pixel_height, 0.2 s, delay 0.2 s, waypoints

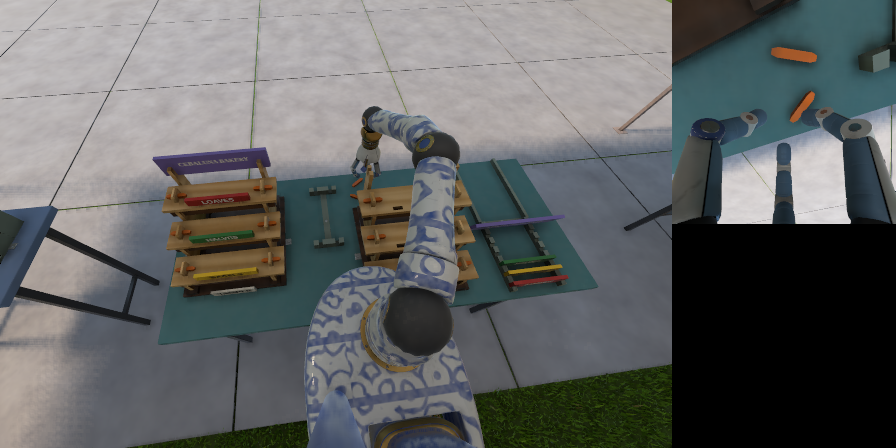R 119 776 677, 0 100 -1, -71 1 71, 44, tips 0 -30 146, 26 15 146, -26 15 146. Base. Head -7 60. Camera 852, 0 87 50, 100 0 0

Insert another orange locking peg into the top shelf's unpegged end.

R356175044501499500499t500500500i500500500m500500500 B501500500
